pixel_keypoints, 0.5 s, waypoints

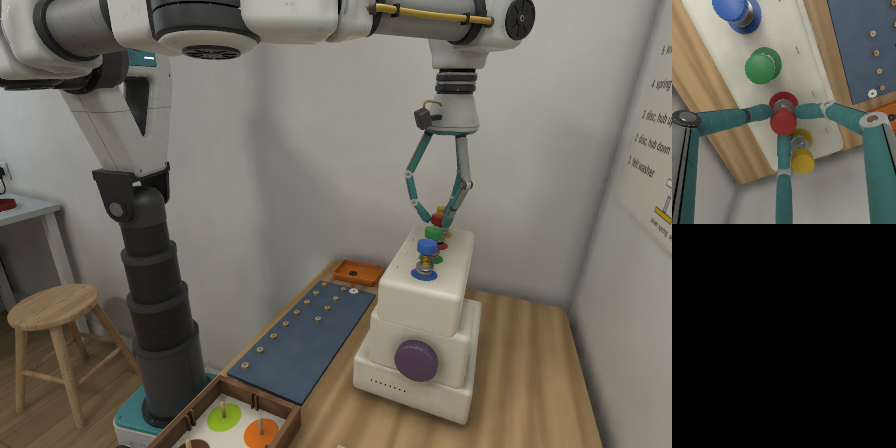R 181 -12 622, -1 93 36, -24 -35 90, 26, tips 0 -21 199, 17 9 199, -16 10 199. Base. Camera 500, 1 -93 -36

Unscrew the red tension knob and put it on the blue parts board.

R611385499609491517596485483t500512496i486491495m516491494 B500500500
